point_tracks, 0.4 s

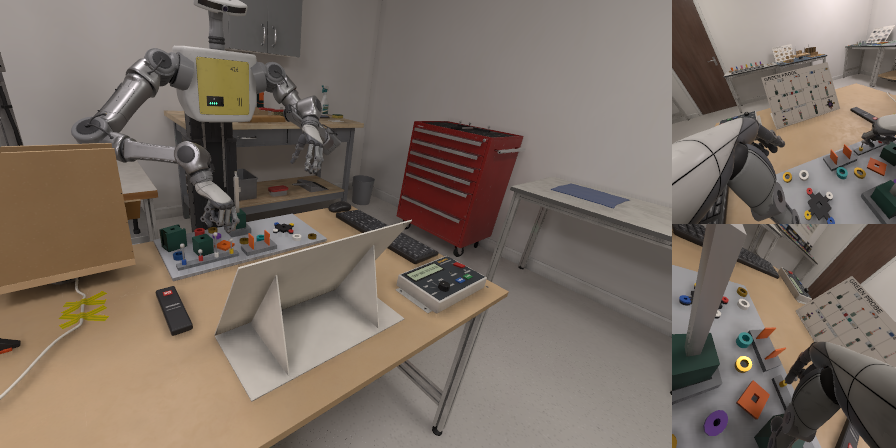R -366 14 1025, -20 93 32, 92 29 -25, 32, tips 14 18 124, 16 84 126, 7 47 80, -11 44 71. L -129 -215 1176, -42 90 14, -60 -39 70, 104, tips 9 10 133, 25 -112 135, 7 -113 135, -11 -113 131. Base. Camera 557, 10 -90 -42
0: (221.5, 190.6, 0.987)
1: (211.2, 224.9, 1.032)
2: (225.0, 229.8, 1.019)
3: (0.014, 0.018, 0.124)
4: (0.016, 0.084, 0.126)
5: (0.007, 0.047, 0.080)
6: (-0.011, 0.044, 0.071)
10: (312.7, 131.7, 1.159)
11: (290.5, 158.8, 1.219)
12: (308.4, 167.7, 1.132)
13: (0.009, 0.010, 0.133)
14: (0.025, -0.112, 0.135)
15: (0.007, -0.113, 0.135)
16: (-0.011, -0.113, 0.131)
base: (0.000, 0.000, 0.000)

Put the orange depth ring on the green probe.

0: (216.3, 195.3, 0.971)
1: (211.4, 229.3, 1.029)
2: (225.0, 233.7, 1.013)
3: (0.014, 0.017, 0.124)
4: (0.016, 0.085, 0.126)
5: (0.007, 0.047, 0.081)
10: (312.7, 131.7, 1.159)
11: (290.5, 158.8, 1.219)
12: (308.5, 167.7, 1.132)
